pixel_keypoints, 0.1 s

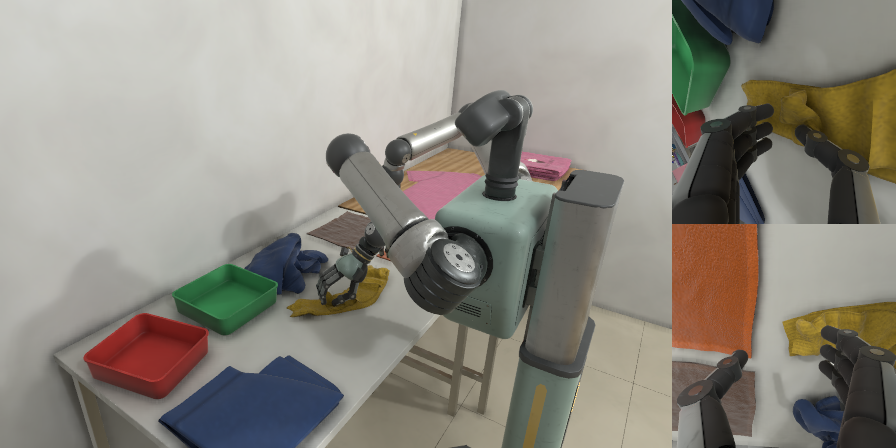R 163 65 1481, 0 91 42, -42 38 -83, 84, tips 0 -52 145, 23 50 147, 0 50 146, -23 50 147. L -18 210 1311, -58 79 20, 78 47 41, 25, tips 0 22 143, 23 -21 147, 0 -21 147, -23 -21 147. Base. Camera 764, 0 -91 -41

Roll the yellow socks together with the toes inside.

R552478500555518503543540497t500500500i500500500m500500500r500500500 L516556497501612499485600497t500505503i500500500m500500500r500500500 B500500500
